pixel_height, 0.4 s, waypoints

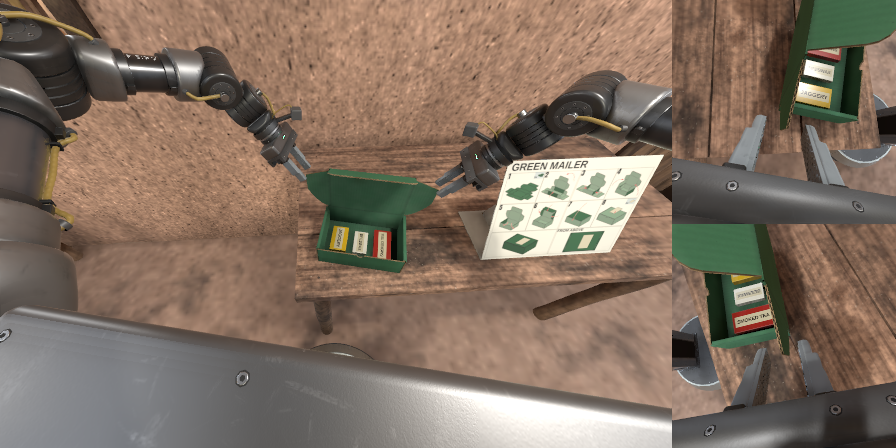R 280 437 426, -54 84 8, 16 1 99, 31. L -91 437 489, 54 84 -10, -17 -1 -99, 39. Base. Head 8 55. Camera 651, 0 82 57, 100 0 0

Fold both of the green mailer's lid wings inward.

R432192192503500499469 L308177191503500500461 B501500500 E499500
